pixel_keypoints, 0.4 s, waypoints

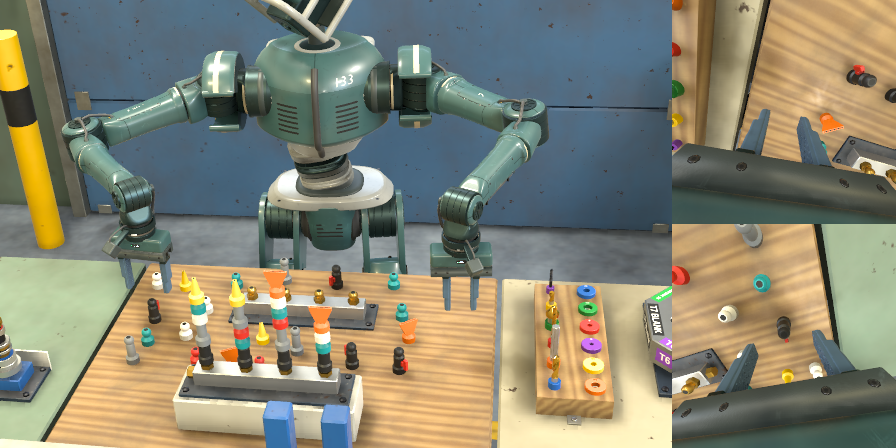R -379 121 1970, 5 85 52, -97 -9 24, 72. L 233 147 1827, 6 86 51, -100 2 8, 36. Base. Camera 1179, -6 -86 -51

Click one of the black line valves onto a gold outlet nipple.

R309553517330627519305623514 L623535500 B500500500
